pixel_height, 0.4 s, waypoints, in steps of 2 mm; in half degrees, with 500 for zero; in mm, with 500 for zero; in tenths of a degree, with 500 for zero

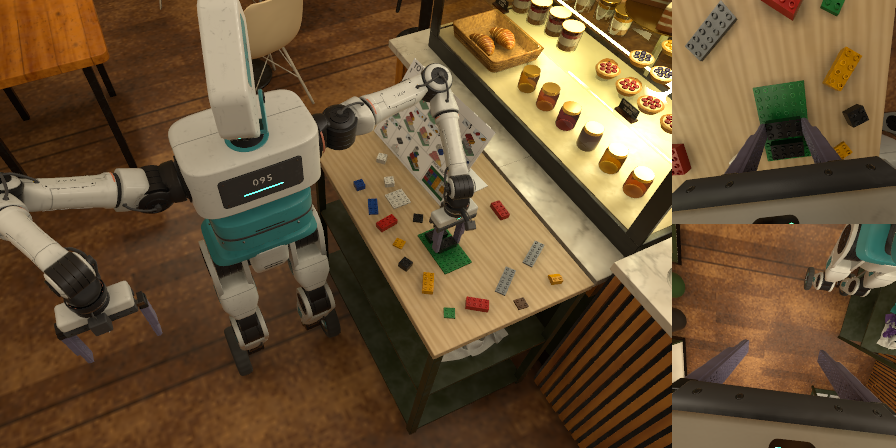R -452 996 456, 0 100 0, 91 0 42, 128. L 311 1320 918, 0 100 0, -90 0 -44, 63. Base. Camera 2146, -1 80 60, 100 2 0

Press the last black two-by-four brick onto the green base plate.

R122341575 L445244409500500500490 B500500500
